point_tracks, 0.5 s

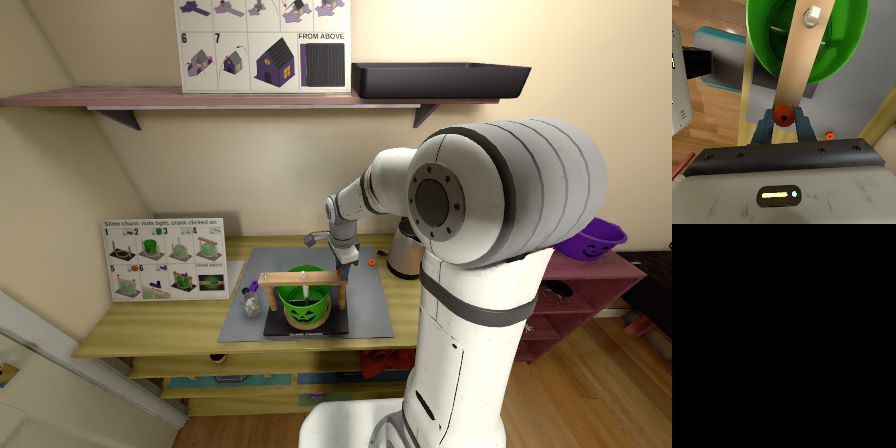R 17 141 664, 0 79 61, -36 -57 74, 29. Base. Camera 728, 0 -79 -61
0: (341.5, 240.1, 0.592)
1: (344.1, 276.5, 0.646)
2: (337.9, 264.6, 0.683)
base: (0.000, 0.000, 0.000)

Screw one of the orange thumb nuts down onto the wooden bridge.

0: (341.0, 240.9, 0.593)
1: (335.3, 275.2, 0.653)
2: (345.6, 266.6, 0.679)
